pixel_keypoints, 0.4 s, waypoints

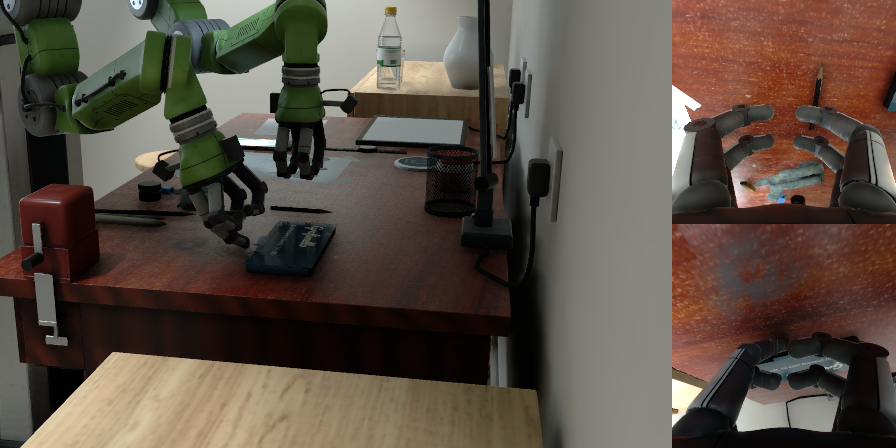R -128 19 1174, 37 91 20, 39 -35 85, 0, tips 0 0 147, 18 11 108, -18 12 108, -18 -12 108. L -57 -74 1386, -1 96 29, -21 28 -94, 21, tips 18 19 131, 18 -18 131, -18 -18 131, -18 18 131. Camera 376, 1 -96 -29

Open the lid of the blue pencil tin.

R378399499t500500500i500500500m500500500r500500500 L464319500461435498467425502t500500500i500500500m500500500r500500500
